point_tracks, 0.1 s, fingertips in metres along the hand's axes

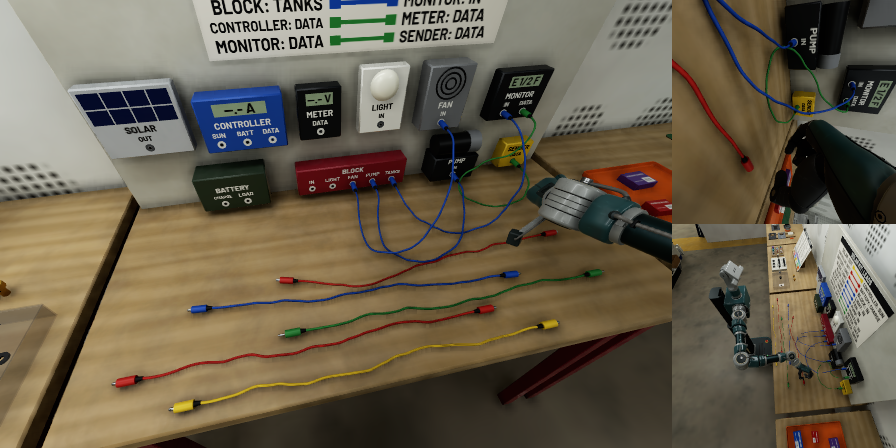R 506 -26 667, 75 36 55, -18 -69 70, 15, tips 17 26 106, 17 68 108, 6 44 74, -10 40 66, -21 39 59. Base. Head -12 45. Camera 521, 0 -71 -71
0: (535.6, 189.7, 0.600)
1: (560.2, 216.8, 0.655)
2: (549.5, 206.8, 0.679)
3 thumb: (0.017, 0.026, 0.106)
4 index: (0.017, 0.068, 0.108)
5 middle: (0.006, 0.044, 0.074)
6 ring: (-0.010, 0.040, 0.066)
7 little: (-0.021, 0.039, 0.059)
base: (0.000, 0.000, 0.000)
head: (-0.210, 0.784)

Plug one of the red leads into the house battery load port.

0: (533.2, 199.1, 0.613)
1: (558.2, 223.7, 0.667)
2: (547.4, 213.8, 0.691)
6 ring: (-0.010, 0.040, 0.065)
7 little: (-0.021, 0.039, 0.058)
